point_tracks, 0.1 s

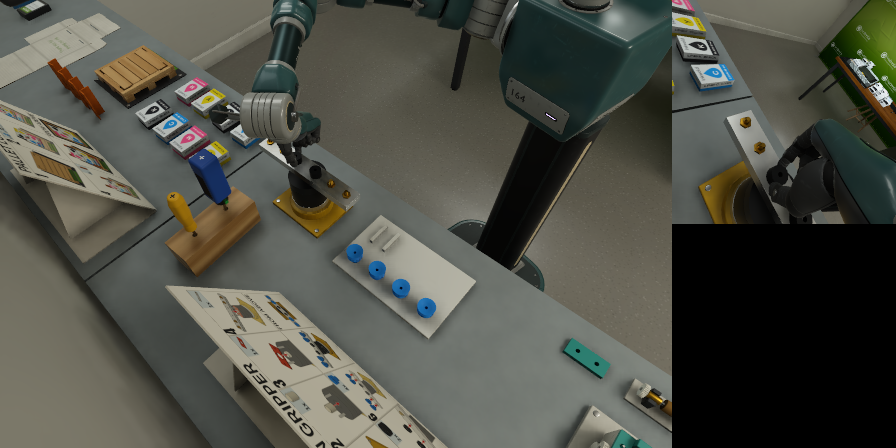R -84 -144 856, 6 57 82, 23 -81 54, 9, tips 14 29 124, 15 63 126, 7 44 64, -10 41 57, -21 40 52. Base. Camera 765, -6 -57 -82
0: (286.0, 108.1, 0.757)
1: (293.0, 159.0, 0.848)
2: (296.9, 149.0, 0.864)
3: (0.014, 0.029, 0.124)
4: (0.015, 0.063, 0.126)
5: (0.007, 0.044, 0.064)
6: (-0.010, 0.041, 0.057)
7: (-0.021, 0.040, 0.052)
base: (0.000, 0.000, 0.000)

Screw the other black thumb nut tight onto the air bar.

0: (286.1, 108.4, 0.757)
1: (291.6, 157.1, 0.851)
2: (298.5, 151.8, 0.859)
3: (0.016, 0.045, 0.120)
4: (0.018, 0.047, 0.121)
5: (0.007, 0.044, 0.063)
6: (-0.011, 0.042, 0.057)
7: (-0.021, 0.041, 0.051)
